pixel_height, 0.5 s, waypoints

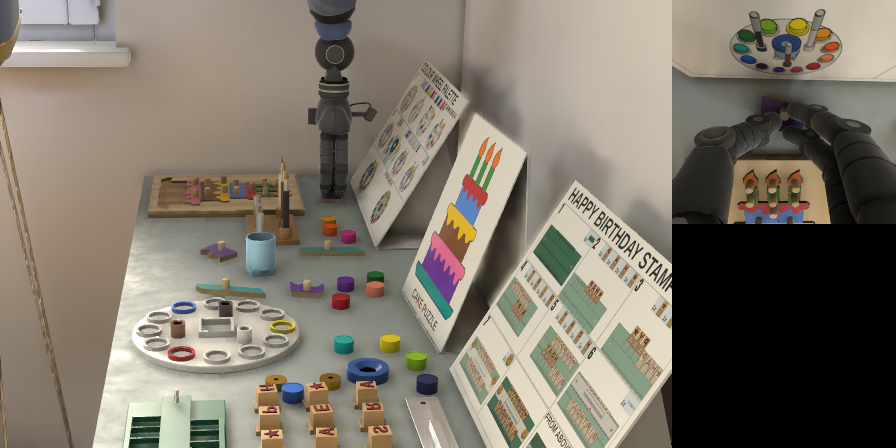R 5 616 2150, 0 100 -1, 6 -1 -100, 2, tips 0 -14 177, 15 13 179, -15 9 178. Camera 648, 1 31 95, 100 -2 0

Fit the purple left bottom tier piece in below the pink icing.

R327165069500511500498t500505498i500493497m500499499
